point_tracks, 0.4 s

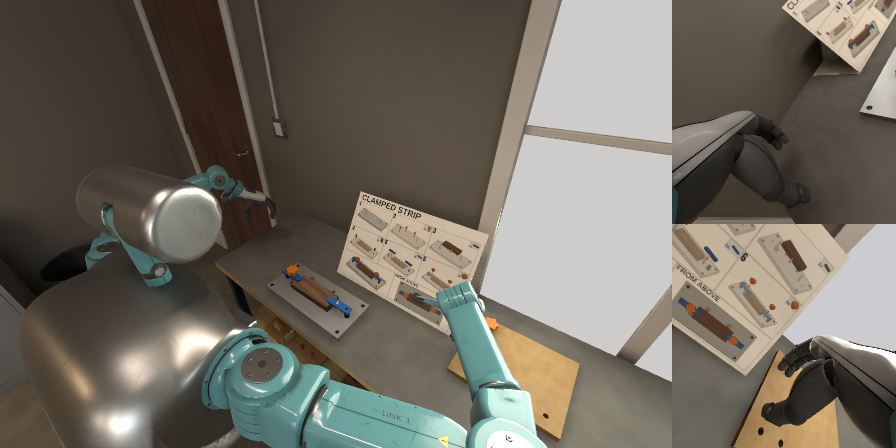R 314 260 750, 7 82 56, 73 -43 54, 52, tips 15 13 124, 24 80 125, 6 81 125. L -285 -22 1150, 7 82 56, -88 32 -35, 69, tips 15 -5 125, 24 -88 126, 7 -88 126. Base. Camera 760, -7 -82 -56
0: (470.3, 294.3, 0.682)
1: (453.9, 336.8, 0.730)
2: (468.4, 318.9, 0.769)
3: (0.015, 0.013, 0.124)
4: (0.024, 0.080, 0.125)
5: (0.006, 0.081, 0.125)
10: (253.3, 189.2, 1.082)
11: (248.9, 220.8, 1.134)
12: (271.4, 213.6, 1.165)
13: (0.015, -0.005, 0.125)
14: (0.024, -0.088, 0.126)
15: (0.007, -0.088, 0.126)
base: (0.000, 0.000, 0.000)

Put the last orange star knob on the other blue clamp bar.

0: (501.8, 289.5, 0.709)
1: (482.7, 329.7, 0.760)
2: (498.6, 314.7, 0.793)
3: (0.014, 0.013, 0.124)
5: (0.006, 0.080, 0.126)
10: (253.4, 189.2, 1.082)
11: (249.0, 220.8, 1.134)
12: (271.5, 213.6, 1.165)
14: (0.024, -0.089, 0.126)
